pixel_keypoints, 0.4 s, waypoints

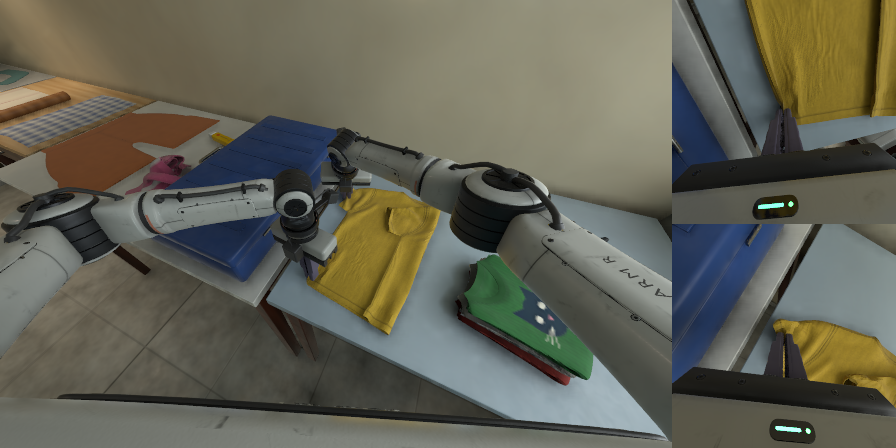R 35 -97 725, 6 24 97, 100 3 -7, 4. L -60 121 551, 3 66 76, 85 38 -36, 3. Base. Head 3 50. Camera 1315, 0 -64 -76

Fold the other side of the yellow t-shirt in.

R517414437511443448522443447 L472527467482574474472566477 B500500500 E500499
